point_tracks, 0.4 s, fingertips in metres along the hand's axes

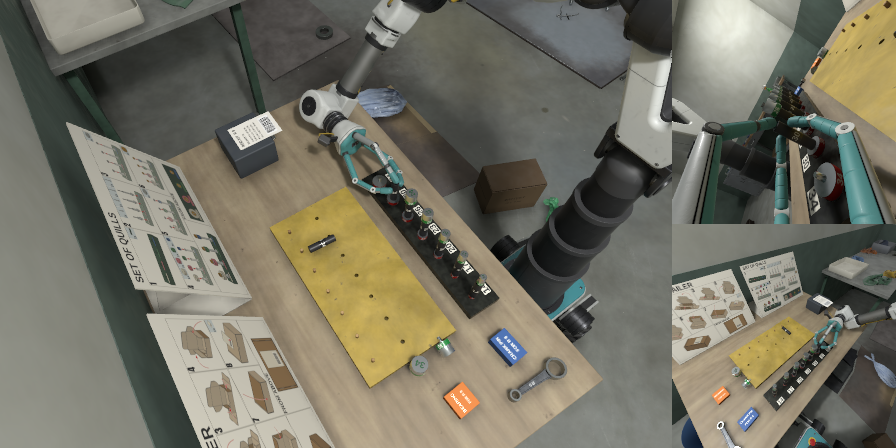R 130 -89 1041, 60 70 -39, 1 47 88, 21, tips 0 -19 199, 15 4 199, -15 4 199. Base. Camera 946, -4 -49 -87
0: (359.9, 149.5, 1.087)
1: (393.8, 178.5, 1.023)
2: (392.0, 188.4, 1.059)
3 thumb: (0.000, -0.019, 0.199)
4 index: (0.015, 0.004, 0.199)
5 middle: (-0.015, 0.004, 0.199)
base: (0.000, 0.000, 0.000)

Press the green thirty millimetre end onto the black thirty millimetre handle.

0: (359.8, 147.6, 1.083)
1: (394.0, 175.2, 1.014)
2: (391.8, 187.9, 1.059)
3 thumb: (0.000, -0.023, 0.199)
4 index: (0.019, 0.011, 0.199)
5 middle: (-0.019, 0.010, 0.199)
